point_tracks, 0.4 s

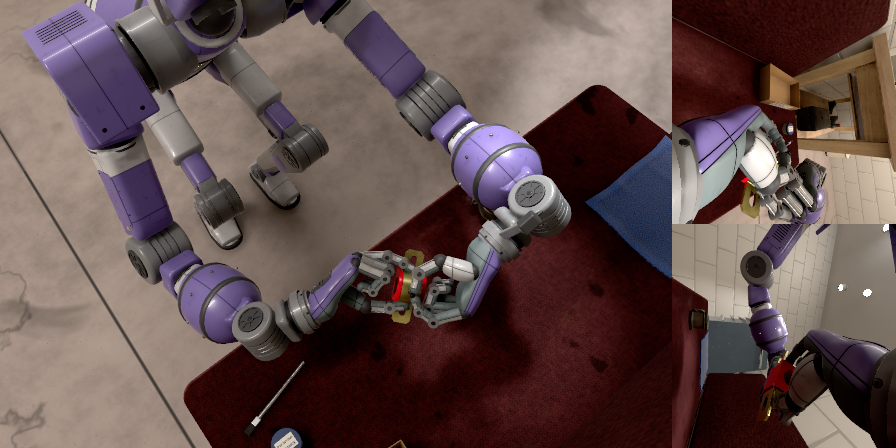R 101 94 867, 98 19 -1, 19 -97 -18, 24, tips 14 21 124, 16 75 125, 6 45 63, -10 43 56. L 101 102 829, -99 11 6, -12 -97 -19, 0, tips 19 -36 106, 20 -53 108, 7 -45 62, -10 -44 55. Camera 986, -6 -46 -89
0: (323.6, 270.8, 0.868)
1: (400.1, 300.6, 0.871)
2: (406.3, 272.5, 0.863)
3: (0.014, 0.021, 0.124)
4: (0.016, 0.075, 0.125)
5: (0.006, 0.045, 0.063)
6: (-0.010, 0.043, 0.056)
10: (491.9, 286.5, 0.821)
11: (405.6, 288.7, 0.827)
12: (407.0, 302.2, 0.831)
13: (0.019, -0.036, 0.106)
14: (0.020, -0.053, 0.108)
15: (0.007, -0.045, 0.062)
16: (-0.010, -0.044, 0.055)

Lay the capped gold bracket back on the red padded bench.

0: (323.5, 270.5, 0.868)
1: (401.0, 295.4, 0.870)
2: (405.1, 276.9, 0.864)
3: (0.015, 0.040, 0.120)
4: (0.018, 0.058, 0.122)
10: (491.6, 285.9, 0.825)
11: (405.6, 288.1, 0.830)
12: (407.0, 301.6, 0.834)
13: (0.019, -0.044, 0.103)
14: (0.021, -0.043, 0.101)
